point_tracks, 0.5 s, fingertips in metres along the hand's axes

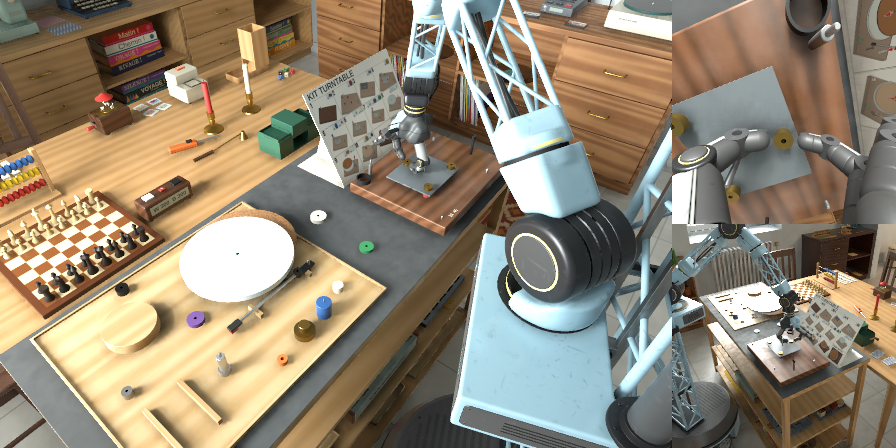R 214 -183 1414, 0 71 70, -47 -62 63, 33, tips 0 -30 158, 30 124 158, 0 27 160, -30 124 157. Base. Camera 1709, -1 -74 -67
0: (410.9, 128.1, 1.330)
1: (411.2, 167.0, 1.398)
2: (401.2, 157.4, 1.431)
3 thumb: (0.000, -0.030, 0.158)
4 index: (0.030, 0.124, 0.158)
5 middle: (0.000, 0.027, 0.160)
6 ring: (-0.030, 0.124, 0.157)
base: (0.000, 0.000, 0.000)

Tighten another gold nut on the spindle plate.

0: (411.2, 128.1, 1.330)
1: (410.6, 166.1, 1.401)
2: (402.4, 158.2, 1.428)
3 thumb: (0.000, -0.025, 0.158)
4 index: (0.030, 0.125, 0.157)
5 middle: (0.000, 0.023, 0.160)
